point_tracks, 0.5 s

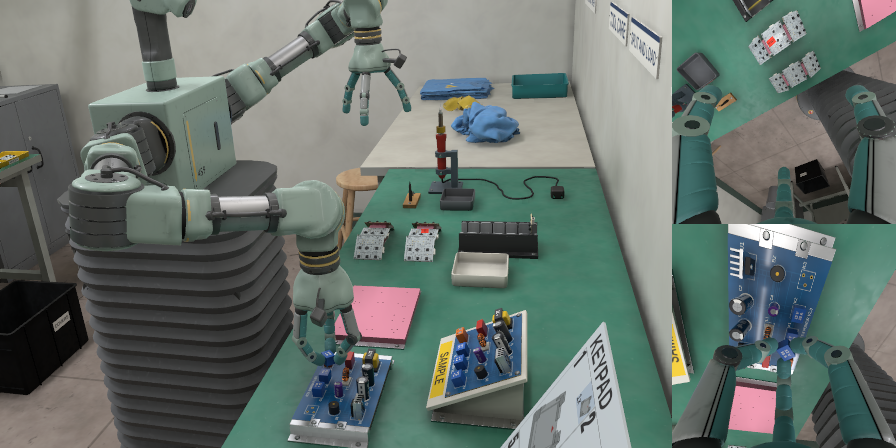R -10 200 1040, 8 92 37, -84 -13 52, 18, tips 0 -17 147, 14 8 147, -15 9 147. L 82 -254 1507, 8 93 37, -26 37 -89, 142, tips 0 82 147, 71 -41 147, -71 -41 147. Base. Camera 637, -8 -93 -37
0: (321.3, 282.9, 0.995)
1: (338.7, 354.6, 1.030)
2: (318.3, 348.8, 1.050)
3: (0.000, -0.017, 0.147)
4: (0.014, 0.008, 0.147)
5: (-0.015, 0.009, 0.147)
10: (368.2, 55.9, 1.463)
11: (363.6, 118.6, 1.435)
12: (378.9, 102.4, 1.579)
13: (0.000, 0.082, 0.147)
14: (0.071, -0.041, 0.147)
15: (-0.071, -0.041, 0.147)
base: (0.000, 0.000, 0.000)

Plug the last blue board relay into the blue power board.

0: (301.1, 314.0, 0.931)
1: (311.4, 390.5, 0.965)
2: (307.7, 381.8, 0.985)
3: (0.000, -0.014, 0.146)
4: (0.011, 0.006, 0.145)
5: (-0.012, 0.006, 0.146)
10: (368.2, 55.9, 1.463)
11: (363.5, 118.6, 1.434)
12: (378.8, 102.4, 1.579)
